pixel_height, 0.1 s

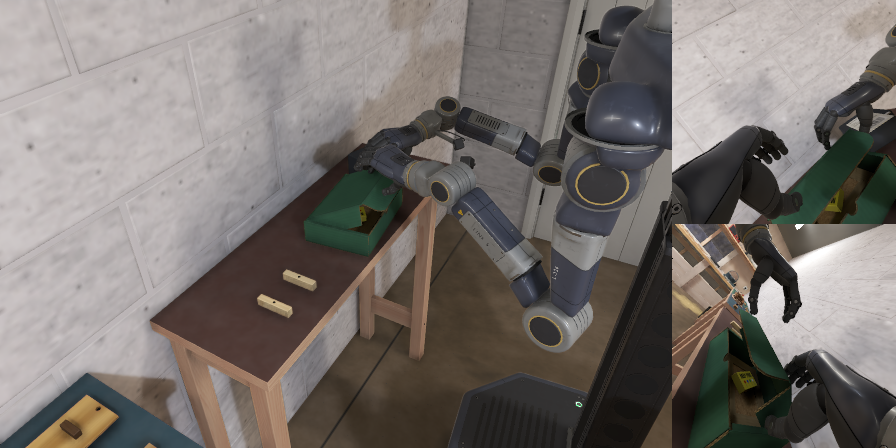R 83 660 1143, -61 77 -19, -57 -59 -57, 55, tips 16 12 124, 21 82 126, 4 82 126, -12 83 122, -27 85 109. L 70 593 997, -39 77 50, 48 63 -61, 56, tips 15 -11 124, 21 -82 125, 4 -82 126, -12 -83 122, -28 -85 109. Base. Camera 767, -2 58 81, 100 4 0

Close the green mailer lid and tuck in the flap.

R378170106500500500501t500499500m500500500r500500500l500499500 L380172169502486502499t500500500i500500500r500499500l500500500 B500500500
